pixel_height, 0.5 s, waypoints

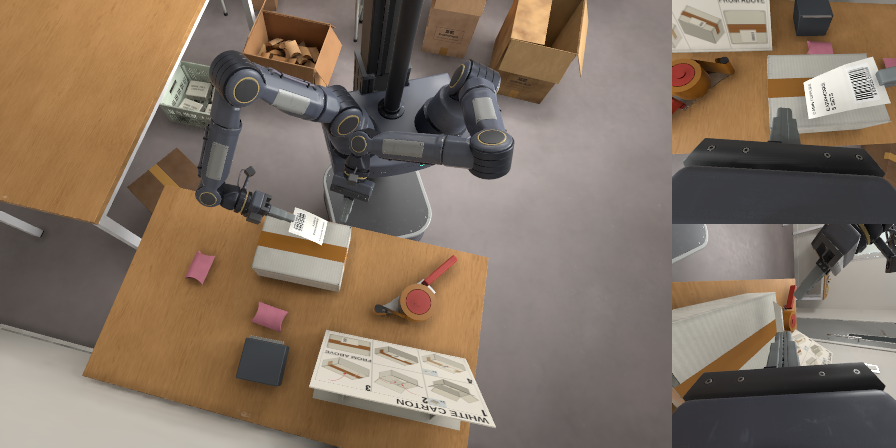R -137 1024 396, 89 42 -19, 41 -91 -9, 0. L 15 1047 407, -24 71 -67, -94 1 34, 0. Base. Camera 1226, -1 94 35, 100 1 0

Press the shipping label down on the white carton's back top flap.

R288220169500500500499 L342216179 B500500500
